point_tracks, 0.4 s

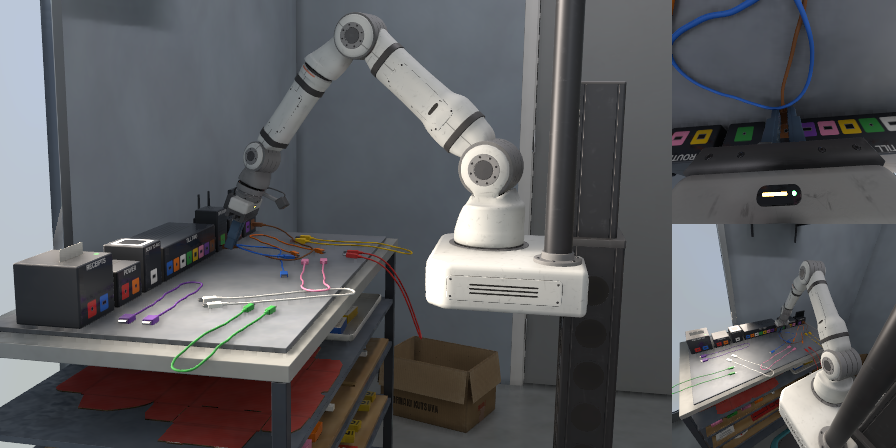R -253 46 2022, -35 90 24, -22 17 -96, 10. Base. Camera 434, 0 -99 -17
0: (246.5, 196.6, 1.994)
1: (232.2, 240.8, 2.036)
2: (228.0, 243.2, 2.008)
base: (0.000, 0.000, 0.000)

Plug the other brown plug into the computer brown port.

0: (238.3, 196.5, 1.998)
1: (223.5, 241.0, 2.036)
2: (220.6, 242.6, 2.017)
